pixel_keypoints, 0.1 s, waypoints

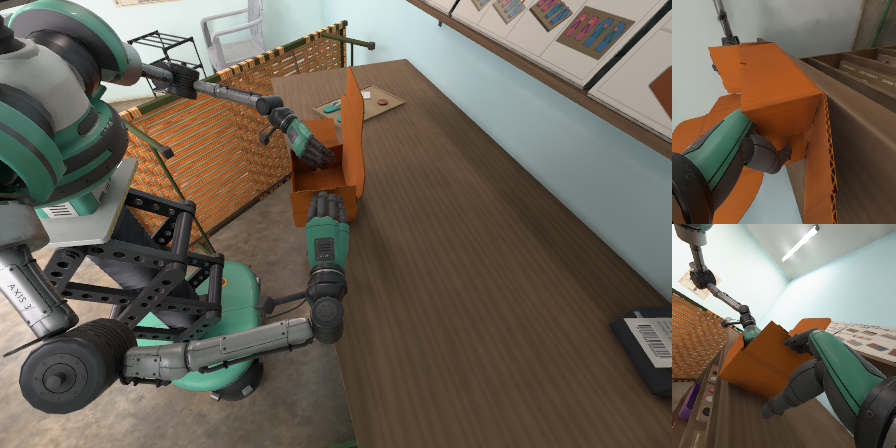R -31 5 622, 3 -22 98, -8 -97 -21, 96, tips 15 -12 123, 21 106 124, 4 106 126, -12 106 122, -28 104 102. L -27 -188 874, 84 33 43, -5 -74 67, 0, tips 15 -41 121, 24 -56 120, 3 -54 116, -15 -80 123, -28 -83 109. Base. Camera 1369, -4 -66 -75

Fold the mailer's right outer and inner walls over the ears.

R480511501488532500483451504t500500501i500501500m500500500r500500500l500500500 L452380511490404508490410508t504483492i499505498m502508496r500500500l500500500 B500500500
